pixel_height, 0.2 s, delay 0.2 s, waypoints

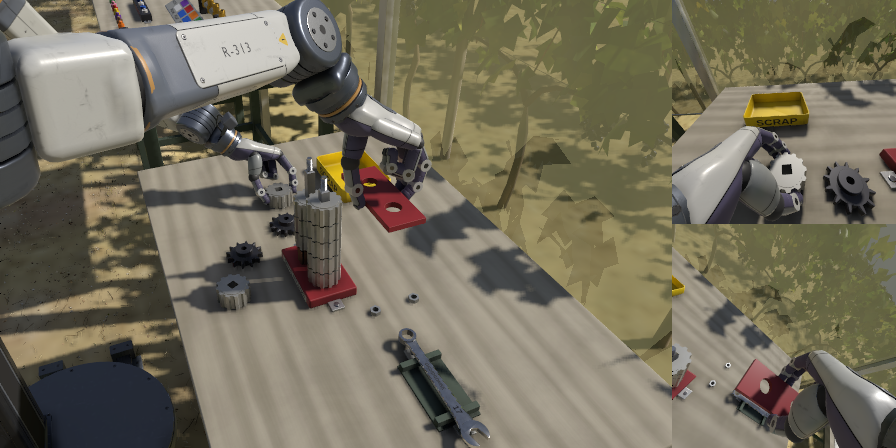R 62 375 555, 5 99 -13, 92 0 40, 45, tips 15 16 124, 23 76 126, 7 76 125, -10 43 56, -22 41 51. L -116 653 964, 35 83 -43, -78 1 -62, 50, tips 16 -13 124, 24 -78 126, 6 -78 126, -10 -43 56, -22 -41 51. Base. Camera 677, 1 61 79, 100 -1 0

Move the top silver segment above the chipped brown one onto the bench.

R381191303500499500485t503521496i499489497m499490497r500500499l501499501 L278192023500500500505t500504500i500497500m500497500r500501500l501500500 B500501500
